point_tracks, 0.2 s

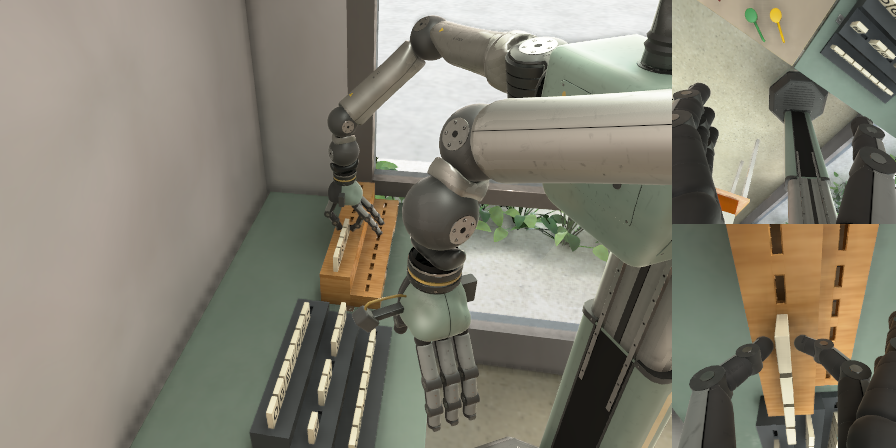R 28 4 1504, 4 81 59, 98 8 -17, 19, tips 0 -20 145, 23 94 136, 0 18 146, -23 94 136. L 112 178 686, 3 82 58, -31 -54 78, 126, tips 0 76 145, 23 -74 147, 0 -74 147, -23 -74 147. Base. Camera 1796, -2 -81 -58
0: (344.0, 187.8, 1.433)
1: (338.2, 223.9, 1.507)
2: (352.2, 225.1, 1.500)
3: (0.000, -0.020, 0.145)
4: (0.023, 0.094, 0.136)
5: (0.000, 0.018, 0.146)
6: (-0.023, 0.094, 0.136)
10: (430.9, 293.7, 0.617)
11: (400.6, 324.1, 0.744)
12: (451.2, 410.9, 0.629)
13: (0.000, 0.076, 0.145)
14: (0.023, -0.074, 0.147)
15: (0.000, -0.074, 0.147)
16: (-0.023, -0.074, 0.147)
base: (0.000, 0.000, 0.000)

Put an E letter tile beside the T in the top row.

0: (344.0, 187.8, 1.433)
1: (338.0, 223.9, 1.507)
2: (352.3, 225.1, 1.500)
4: (0.023, 0.102, 0.130)
6: (-0.023, 0.102, 0.130)
10: (431.1, 293.7, 0.617)
11: (400.7, 323.9, 0.744)
12: (451.2, 410.9, 0.630)
